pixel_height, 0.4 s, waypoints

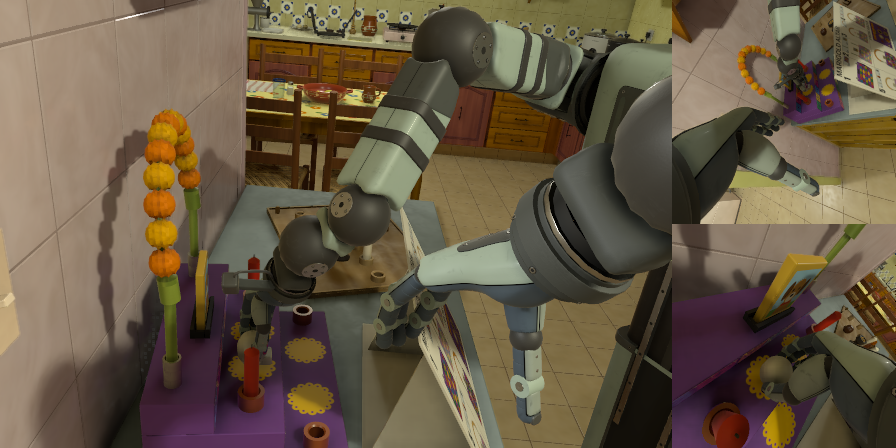R -74 483 651, -14 97 -18, -34 13 93, 35, tips 13 16 104, 18 63 106, 4 63 105, -10 58 102. L 103 237 312, 0 100 0, 65 1 -76, 81, tips 13 10 103, 18 -89 104, 3 -89 105, -11 -90 102. Base. Camera 614, 3 41 91, 100 -8 0

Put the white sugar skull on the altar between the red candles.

R251350119500500500485t501510498i500493499m499497499r500500500 L462362377500500500500 B500500500
